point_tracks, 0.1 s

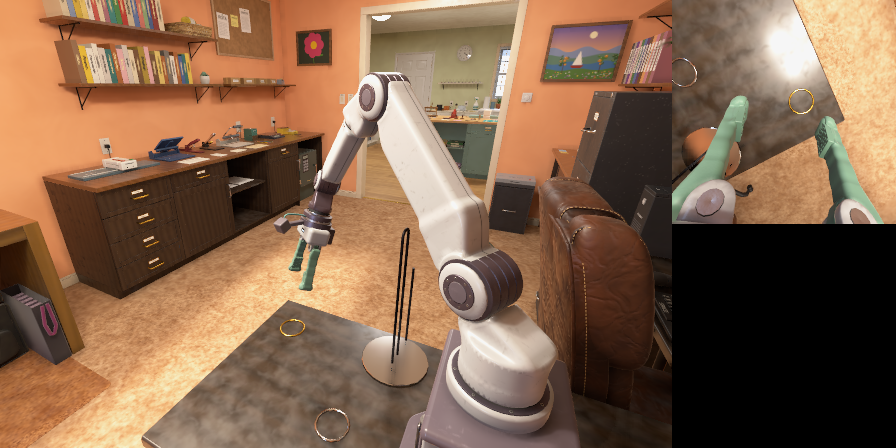R -80 114 751, -28 93 23, -36 -33 87, 78. Camera 583, 0 -92 -39
0: (314.1, 224.2, 0.723)
1: (306.0, 283.9, 0.708)
2: (294.3, 263.9, 0.794)

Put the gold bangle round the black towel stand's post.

0: (309.9, 241.5, 0.762)
1: (302.8, 298.5, 0.746)
2: (289.3, 278.2, 0.829)
